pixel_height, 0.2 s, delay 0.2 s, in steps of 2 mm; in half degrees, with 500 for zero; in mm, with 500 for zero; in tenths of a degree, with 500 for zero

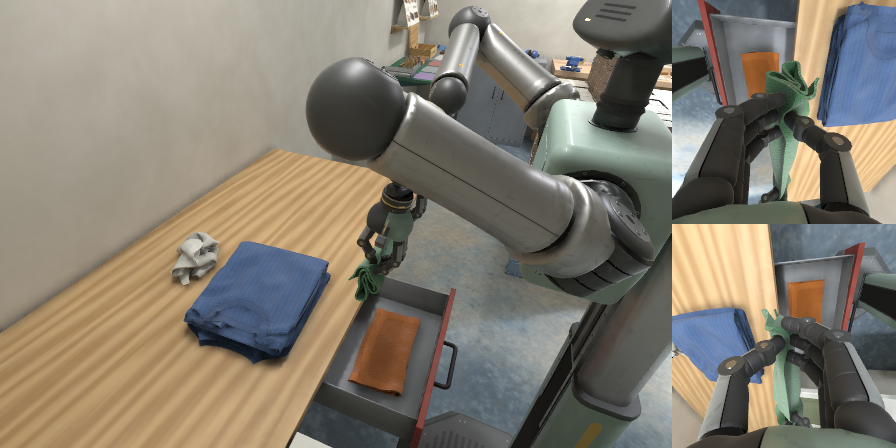R 185 521 830, -12 99 7, 91 14 -39, 3, tips 0 -7 143, 23 6 144, 0 13 147, -23 7 145. L 107 522 644, -13 99 5, -91 -14 40, 4, tips 0 9 143, 23 -7 145, 0 -13 147, -23 -7 145. Base. Camera 1635, 2 55 83, 100 -3 0

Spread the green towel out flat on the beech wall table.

R401212561499500499497t500507497i500500500m500492497r500497499 L377257560499500499496t500491496i500502499m500508497r500504498 B500500500
